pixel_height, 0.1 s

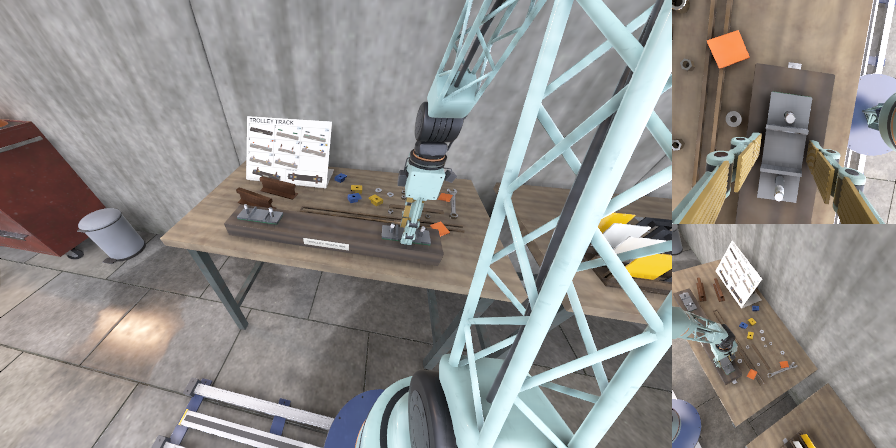R 234 507 541, 0 100 0, -19 0 -98, 69. Base. Head -20 42. Camera 597, 0 66 75, 100 0 0

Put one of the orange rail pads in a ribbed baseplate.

R407226102 B500500500
